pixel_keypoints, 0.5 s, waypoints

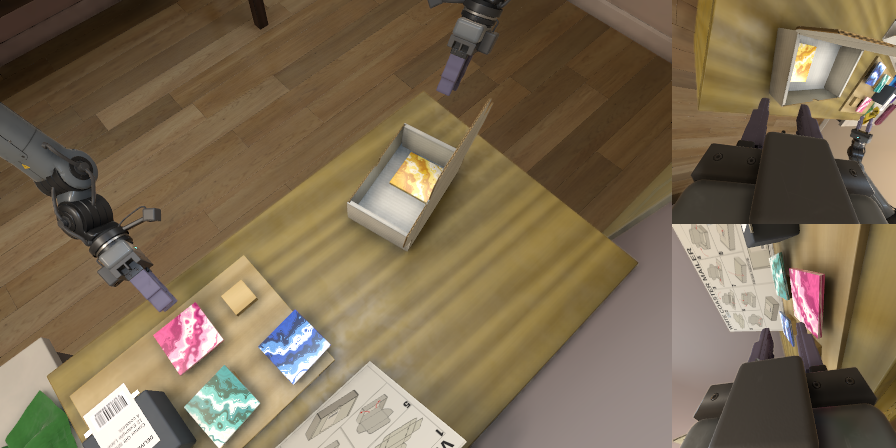R -304 138 742, 68 73 -1, -19 19 96, 34. L 225 -277 831, -26 76 60, -48 44 -76, 40. Base. Camera 814, -4 -41 -91

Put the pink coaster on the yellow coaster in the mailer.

R288549538325625535331624533 L638197500
